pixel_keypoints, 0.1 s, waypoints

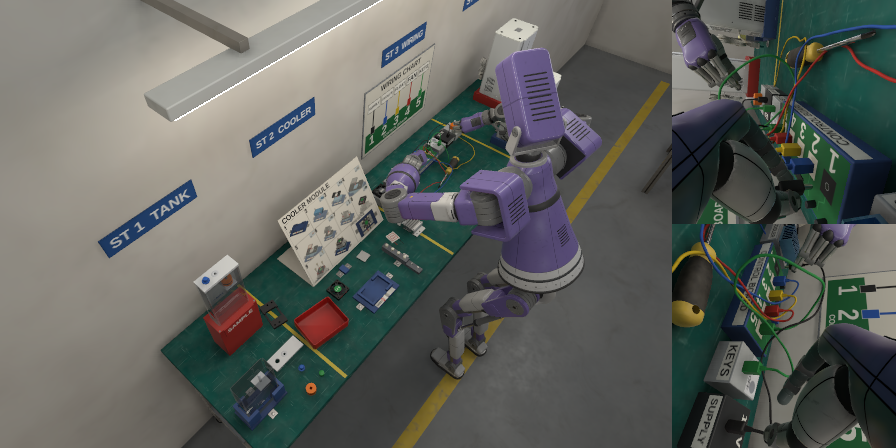R 546 -425 2064, -36 -6 93, -88 35 -32, 11, tips 15 29 125, 15 65 126, 7 43 74, -10 40 66. L 319 -263 1977, -33 -5 94, -86 43 -28, 0, tips 15 -36 124, 16 -57 125, 7 -45 63, -10 -43 55. Base. Camera 1454, -1 -63 -78

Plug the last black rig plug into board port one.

R636352500621358499618358501t499501499i500501499m500500499r500500500 L585407506570411507572410505t502484494i503515494m500500500r500501500 B500500500
